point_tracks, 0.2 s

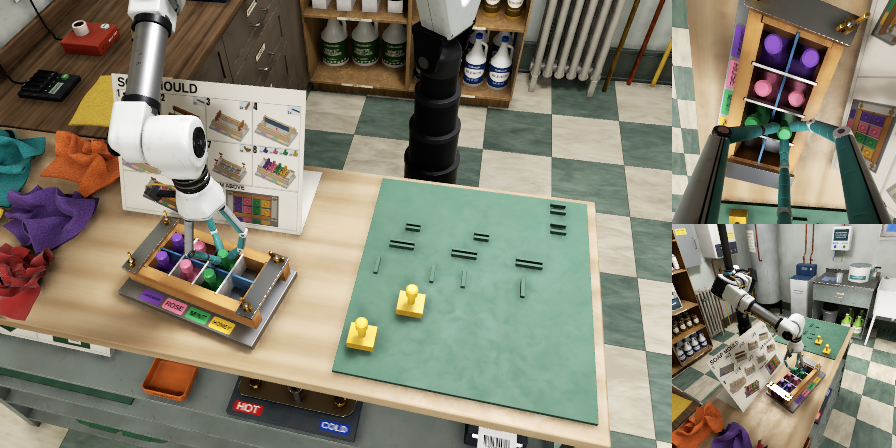R -218 59 1065, 8 63 77, 60 -65 47, 16, tips 0 -13 198, 13 7 199, -12 8 199. Base. Camera 914, -6 -64 -76
0: (205.3, 213.2, 0.972)
1: (215.0, 259.7, 1.057)
2: (227.9, 247.3, 1.073)
3: (0.000, -0.013, 0.198)
4: (0.013, 0.007, 0.199)
5: (-0.012, 0.008, 0.199)
base: (0.000, 0.000, 0.000)

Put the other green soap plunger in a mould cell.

0: (205.0, 213.1, 0.972)
1: (215.0, 259.4, 1.057)
2: (227.5, 247.3, 1.073)
3: (0.000, -0.014, 0.198)
4: (0.013, 0.008, 0.199)
5: (-0.013, 0.008, 0.199)
